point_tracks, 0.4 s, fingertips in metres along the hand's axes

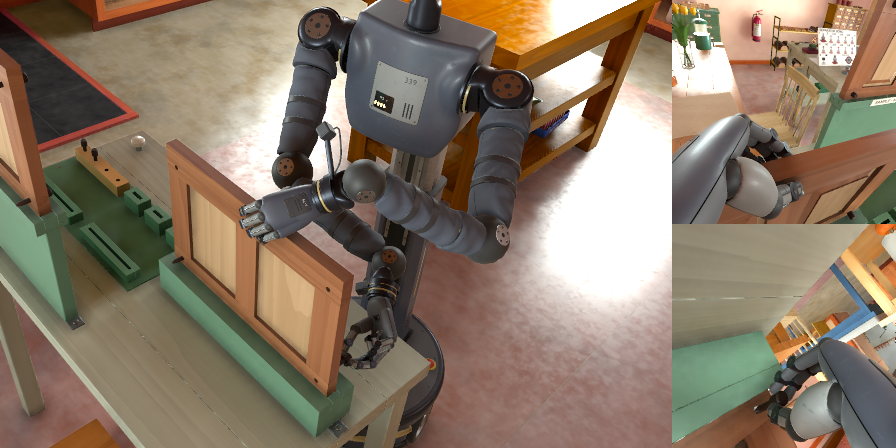R 25 262 1381, -70 45 -56, 54 84 -1, 8, tips 16 33 124, 24 56 125, 6 57 125, -10 43 56, -22 42 51. L -145 -21 1259, -56 16 82, 75 -32 57, 18, tips 17 -31 124, 22 -65 126, 4 -64 124, -13 -62 121, -26 -60 108. Base. Camera 1194, 10 -76 -65
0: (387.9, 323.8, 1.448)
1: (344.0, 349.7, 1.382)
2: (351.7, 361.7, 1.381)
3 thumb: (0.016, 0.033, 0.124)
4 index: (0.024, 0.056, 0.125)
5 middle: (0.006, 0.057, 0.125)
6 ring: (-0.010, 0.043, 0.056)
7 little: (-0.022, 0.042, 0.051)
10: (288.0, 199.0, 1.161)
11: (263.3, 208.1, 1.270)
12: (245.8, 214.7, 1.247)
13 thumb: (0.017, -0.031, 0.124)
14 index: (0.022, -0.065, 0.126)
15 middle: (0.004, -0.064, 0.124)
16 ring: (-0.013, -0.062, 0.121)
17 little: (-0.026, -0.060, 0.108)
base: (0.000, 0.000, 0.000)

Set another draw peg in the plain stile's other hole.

0: (385.0, 326.0, 1.443)
1: (341.9, 353.7, 1.376)
2: (347.4, 362.2, 1.376)
3 thumb: (0.016, 0.044, 0.121)
4 index: (0.022, 0.051, 0.124)
5 middle: (0.006, 0.051, 0.123)
7 little: (-0.021, 0.041, 0.051)
10: (287.5, 199.6, 1.162)
11: (259.6, 210.0, 1.267)
12: (248.9, 214.1, 1.253)
13 thumb: (0.019, -0.063, 0.110)
14 index: (0.021, -0.049, 0.121)
15 middle: (0.004, -0.053, 0.120)
16 ring: (-0.012, -0.059, 0.120)
17 little: (-0.026, -0.059, 0.108)
